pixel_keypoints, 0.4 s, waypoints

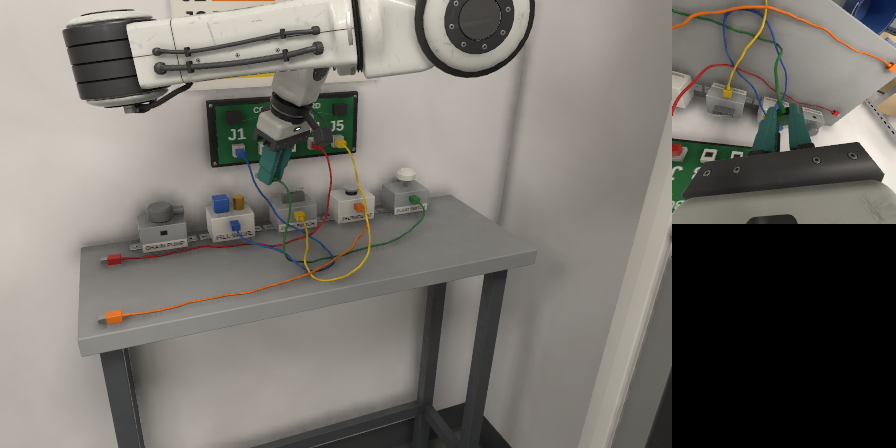R -117 -90 993, -31 77 57, -56 33 -76, 17. Base. Camera 1371, 2 -91 -42

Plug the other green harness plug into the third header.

R470310599467387594457389614 B500500500
